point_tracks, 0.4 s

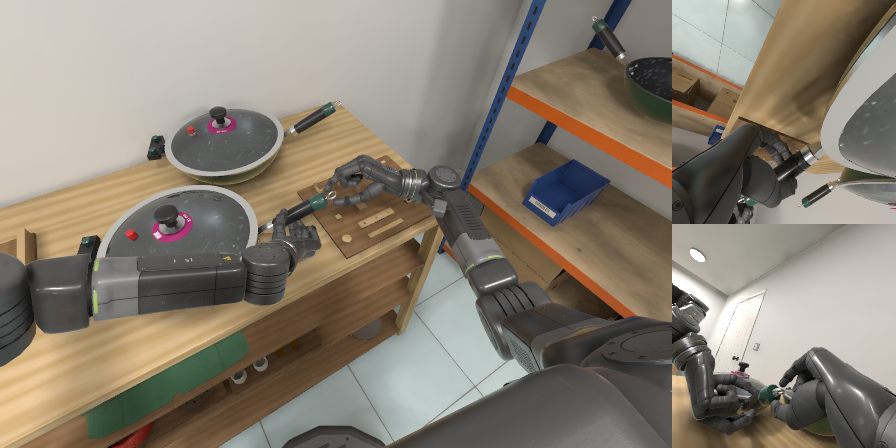R -3 -62 677, -87 43 22, -49 -74 -46, 11, tips 15 28 124, 15 65 126, 7 44 74, -10 41 66, -21 39 60. L -97 -9 694, -13 -74 65, -46 -54 -71, 24, tips 15 -27 124, 24 -66 126, 7 -66 125, -10 -43 55, -22 -42 51. Base. Head -22 50. Camera 633, 0 -64 -77
0: (386.8, 164.9, 0.650)
1: (337.2, 198.6, 0.684)
2: (329.8, 186.7, 0.670)
3: (0.015, 0.028, 0.124)
4: (0.015, 0.065, 0.126)
5: (0.007, 0.044, 0.074)
6: (-0.010, 0.041, 0.066)
7: (-0.021, 0.039, 0.060)
10: (291.4, 266.3, 0.615)
11: (282.6, 212.9, 0.678)
12: (294.3, 224.4, 0.709)
13: (0.015, -0.027, 0.124)
14: (0.024, -0.066, 0.126)
15: (0.007, -0.066, 0.125)
16: (-0.010, -0.043, 0.055)
17: (-0.022, -0.042, 0.051)
base: (0.000, 0.000, 0.000)
head: (-0.385, 0.871)

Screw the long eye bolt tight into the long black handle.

0: (386.7, 165.0, 0.650)
1: (335.9, 196.8, 0.682)
2: (330.9, 188.6, 0.672)
3: (0.014, 0.035, 0.124)
4: (0.016, 0.056, 0.126)
6: (-0.010, 0.041, 0.065)
7: (-0.022, 0.039, 0.060)
10: (291.3, 266.3, 0.615)
11: (284.6, 214.9, 0.683)
12: (292.4, 222.5, 0.704)
13: (0.017, -0.042, 0.120)
14: (0.023, -0.060, 0.124)
15: (0.006, -0.054, 0.120)
16: (-0.010, -0.043, 0.056)
17: (-0.021, -0.042, 0.051)
